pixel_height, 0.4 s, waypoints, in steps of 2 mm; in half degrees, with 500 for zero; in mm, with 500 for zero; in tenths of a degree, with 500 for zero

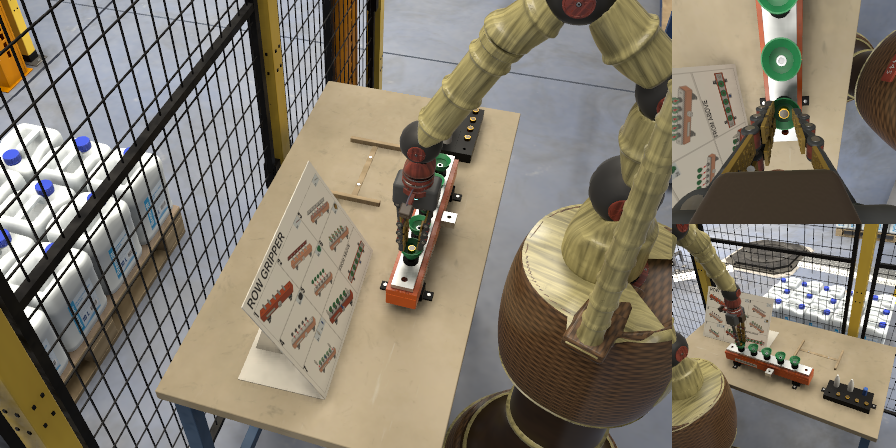R 142 1160 1061, 0 100 0, 95 0 -31, 26. Base. Camera 2136, -2 72 69, 100 2 0

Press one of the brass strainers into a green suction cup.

R403238487500500500501 B500500500
